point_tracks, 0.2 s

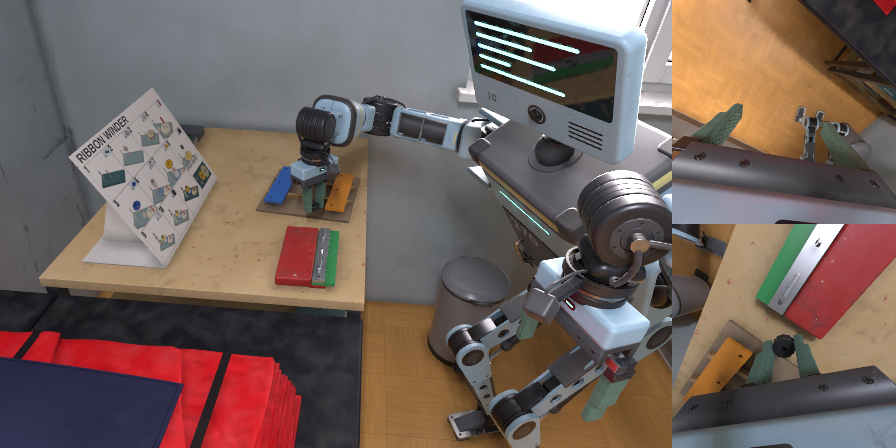R -55 -47 1186, -5 84 55, -72 35 -60, 28. L 260 167 565, -5 83 56, -29 -54 79, 110. Base. Camera 698, 4 -83 -56
0: (314.0, 159.6, 1.121)
1: (320.0, 200.7, 1.201)
2: (305.5, 207.1, 1.172)
10: (591.1, 288.3, 0.499)
11: (523.2, 326.2, 0.616)
12: (596.0, 412.9, 0.514)
base: (0.000, 0.000, 0.000)

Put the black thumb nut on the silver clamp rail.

0: (322.8, 167.3, 1.067)
1: (323.9, 211.1, 1.140)
2: (318.9, 214.7, 1.126)
10: (590.9, 289.1, 0.498)
11: (523.0, 326.8, 0.616)
12: (595.8, 413.7, 0.514)
